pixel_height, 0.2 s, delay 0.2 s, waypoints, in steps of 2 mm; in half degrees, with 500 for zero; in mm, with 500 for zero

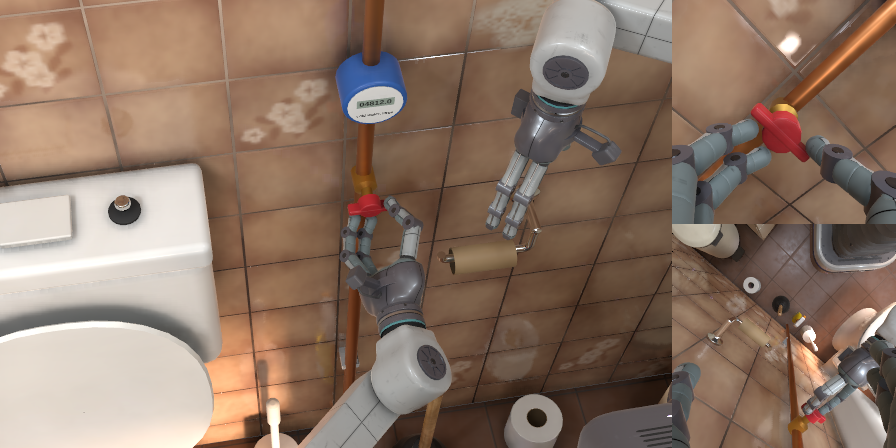R 255 1087 760, 0 100 0, -58 0 -82, 126, tips 0 -75 146, 12 74 147, -12 74 147. L 78 1254 817, -17 0 99, 72 -68 12, 31, tips 0 26 145, 12 -28 147, -12 -17 147. Camera 2200, 2 84 54, 100 -2 0

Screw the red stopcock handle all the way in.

R533180557500500500500 L383252473500500500540t500519500i500483500m500474500
